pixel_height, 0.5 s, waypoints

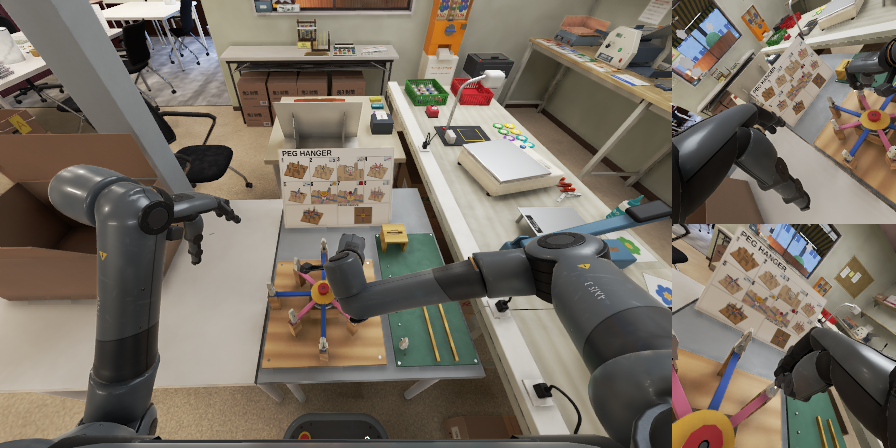R 31 604 404, 3 97 22, 23 -22 95, 0, tips 17 41 122, 24 50 123, 6 59 125, -14 43 57. L -254 414 331, -1 100 -1, -33 -1 -94, 96, tips 17 13 122, 29 -106 123, 6 -107 125, -18 -107 121. Base. Head 0 49. Camera 757, 0 75 66, 100 0 0

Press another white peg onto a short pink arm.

R346260136499500500500t506539476i499483492m500472482r500500500 L215235342500500500500 B500500500
